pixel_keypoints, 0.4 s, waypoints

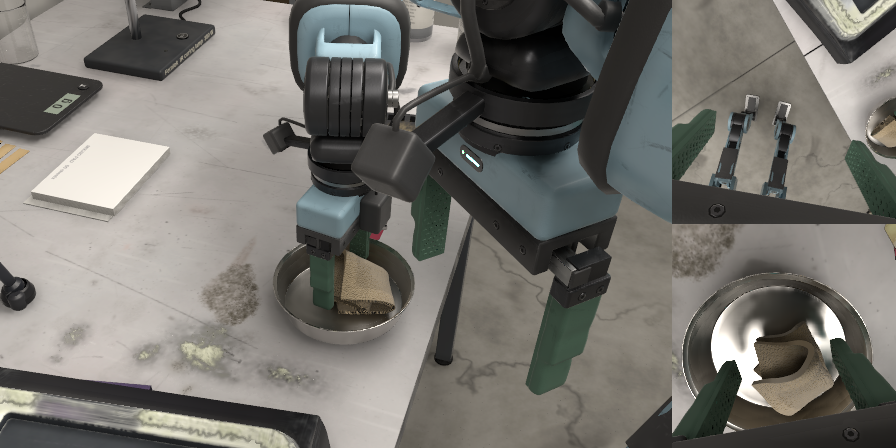R 6 50 770, -1 78 63, 44 -56 70, 76. L 88 44 431, -1 78 63, -44 -56 70, 110. Camera 567, 1 -78 -63

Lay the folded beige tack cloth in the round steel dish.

R507390471483579471526495477 L677349500
